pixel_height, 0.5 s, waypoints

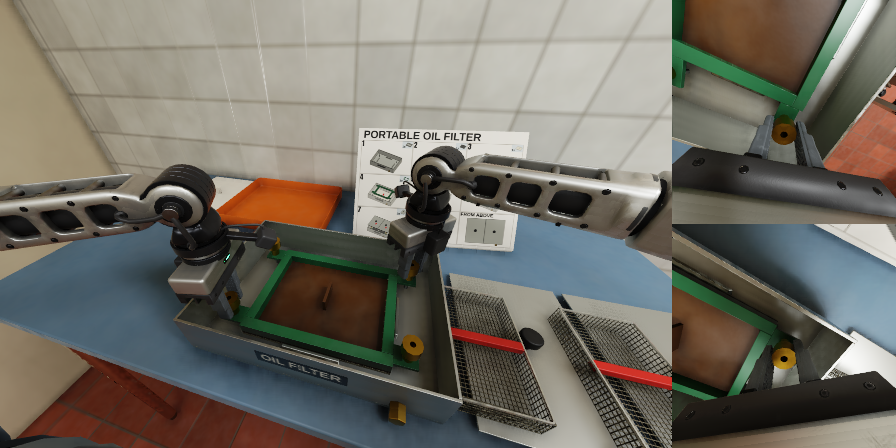R 151 337 316, 0 100 0, 89 0 46, 27. L -183 337 238, 0 100 0, -6 0 -100, 29. Base. Head 19 36. Camera 403, 0 58 81, 100 0 0

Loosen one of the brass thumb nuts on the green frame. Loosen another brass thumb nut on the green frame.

R409268066500550500512 L230301066500550500515
